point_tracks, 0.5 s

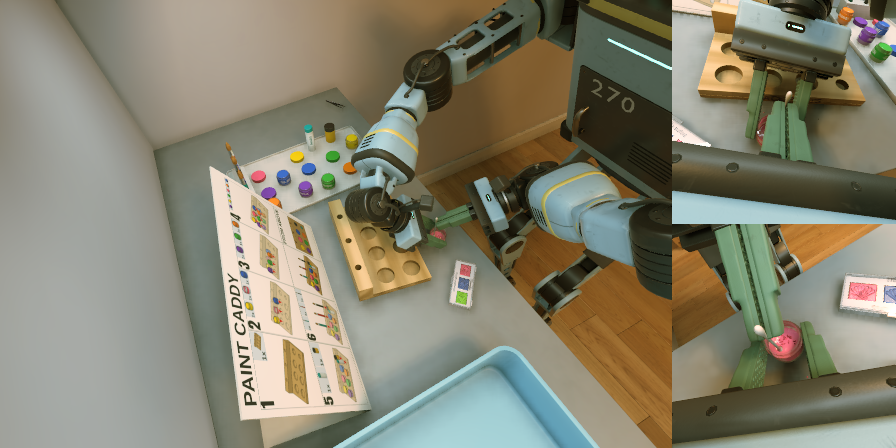R 231 26 783, 81 30 51, 7 80 -59, 35. L 231 -2 756, -86 37 36, -9 -80 60, 1. Base. Camera 683, -8 -59 -80
0: (398.7, 218.4, 0.722)
1: (433.5, 224.7, 0.799)
2: (439.5, 244.7, 0.767)
10: (496.5, 200.6, 0.712)
11: (439.0, 218.1, 0.762)
12: (441.6, 225.8, 0.750)
base: (0.000, 0.000, 0.000)

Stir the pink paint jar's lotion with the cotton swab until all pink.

0: (398.8, 218.5, 0.722)
1: (433.8, 225.5, 0.798)
2: (439.4, 244.1, 0.768)
10: (502.5, 201.3, 0.710)
11: (444.6, 219.0, 0.760)
12: (447.1, 226.2, 0.748)
